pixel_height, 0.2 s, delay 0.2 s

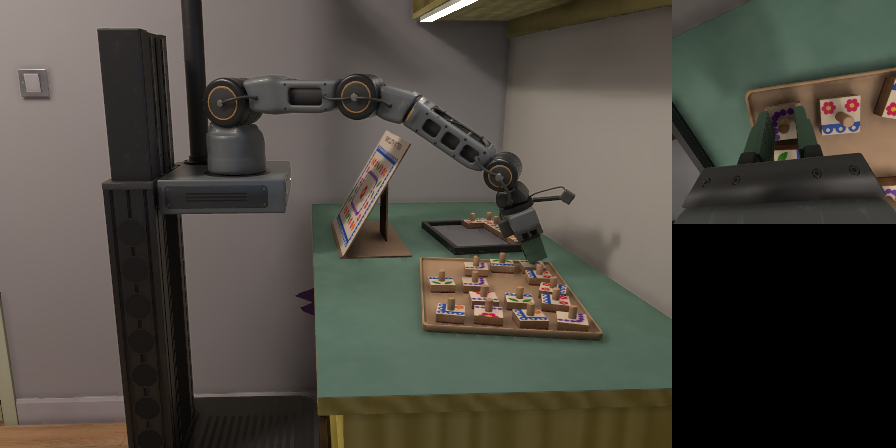R 419 358 1179, 40 91 -5, -10 0 -99, 27. Base. Camera 406, 0 24 97, 100 0 0

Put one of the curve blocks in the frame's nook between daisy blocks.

R533253045500500500473 B500500500
